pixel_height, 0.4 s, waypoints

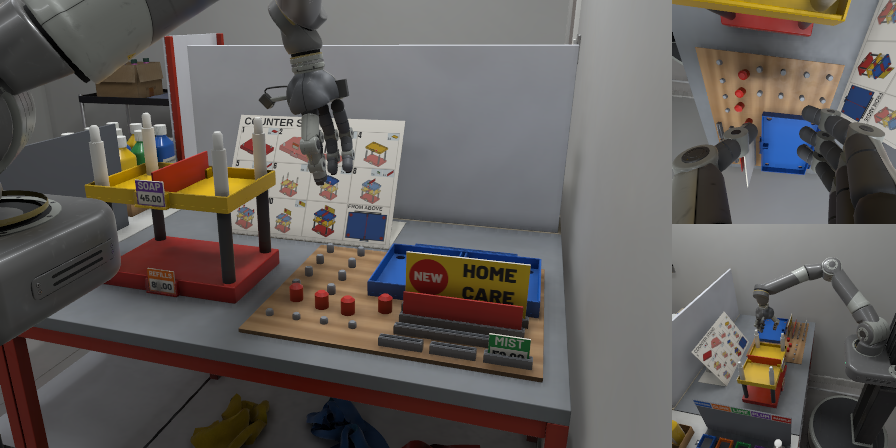R -21 260 1077, 17 98 -6, 27 2 96, 56, tips 0 -48 176, 30 32 178, 0 31 178, -30 31 178. Base. Camera 491, 0 33 94, 100 1 0

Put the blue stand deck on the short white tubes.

R344188189488441500471t500519500i500488500m500488500r500488500 B500500500
